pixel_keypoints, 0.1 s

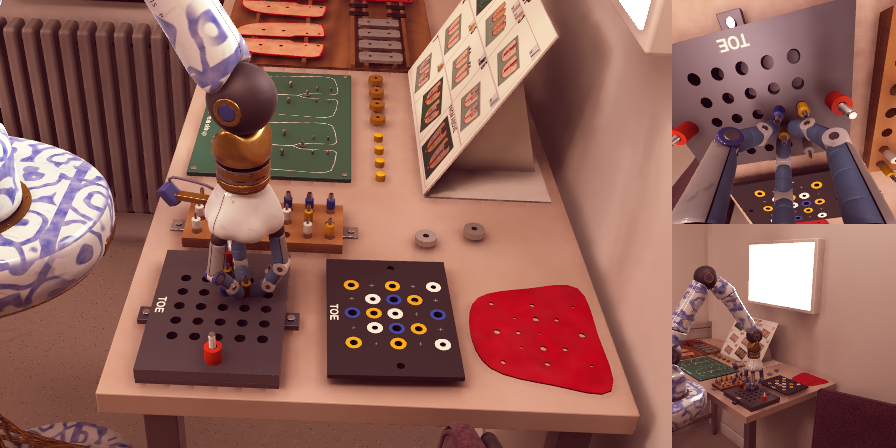R -109 73 1033, -5 81 58, 68 -40 61, 11, tips 0 -13 146, 12 7 146, -12 6 146. Base. Camera 702, 4 -81 -58

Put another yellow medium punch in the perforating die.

R408466500399597499420578501t500499500i501501500m499500500 B500500500
